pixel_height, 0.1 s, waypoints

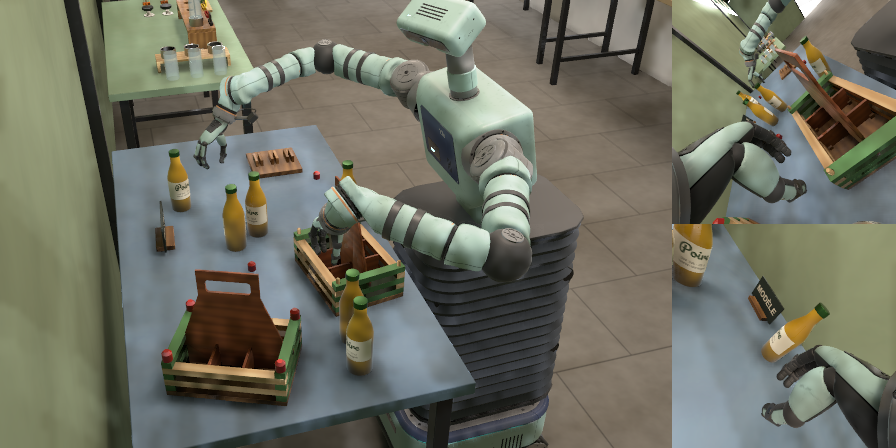R -336 933 1756, 2 100 -2, -80 0 -60, 33, tips 13 16 104, 18 62 105, 3 62 106. L -23 856 1215, 0 100 0, 54 0 -84, 34, tips 13 -16 105, 18 -62 106, 4 -63 106. Base. Camera 1019, 0 54 84, 100 1 0

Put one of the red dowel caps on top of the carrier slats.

R177165063502538501501t500499500i500501500m500500500 L327253164500500501501t500500500i500500500m500500500
